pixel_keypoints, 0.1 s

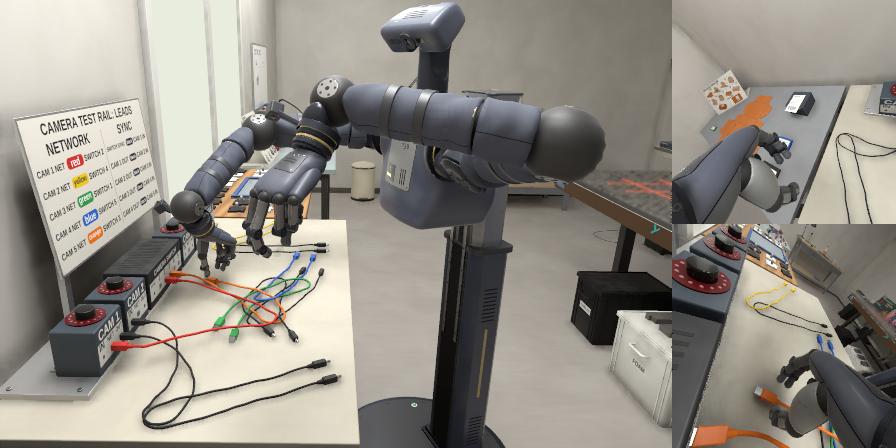R -312 113 1253, -8 94 34, 46 -27 85, 34, tips 14 22 124, 24 71 125, 6 72 125, -10 40 66, -21 39 59. L -89 26 708, -7 93 35, 59 -25 77, 34, tips 15 -22 124, 24 -72 125, 7 -71 125, -10 -40 66, -22 -39 59. Base. Camera 544, 1 -95 -31

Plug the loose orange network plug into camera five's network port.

R378503503372573506384563501t501504500i500496500m500495500r500500500l500500499 L439404500450517503423534498t500501500i500500500m500500500r500500499l500500500
